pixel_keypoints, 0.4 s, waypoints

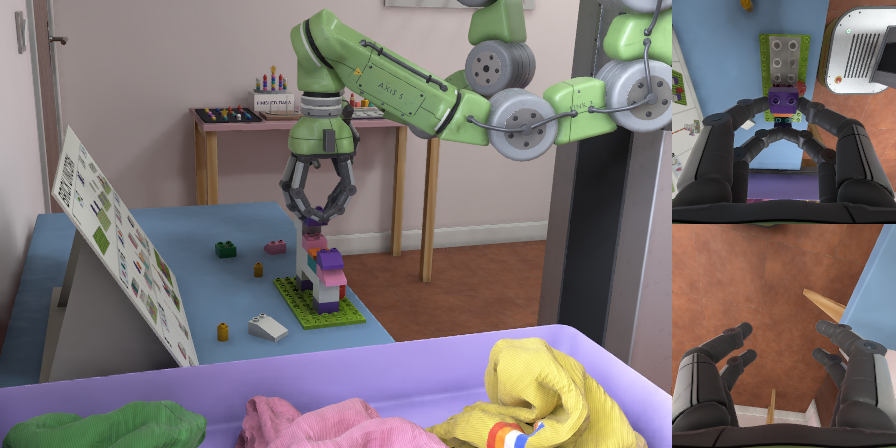R -13 -150 1740, -2 96 29, -86 12 -49, 70, tips 18 -43 147, 18 44 147, -18 43 147, -18 -43 146. L -25 -16 1135, -2 96 29, 95 -7 30, 25, tips 19 19 146, 18 -21 146, -18 -5 141, -18 5 141. Base. Camera 460, 3 -96 -29

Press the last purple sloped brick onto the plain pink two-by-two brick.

R494326500509400499477405501t500500500i500500500r500500500 L483379505491493502472495507t500468484i500543475m500525483r500475485 B500500500
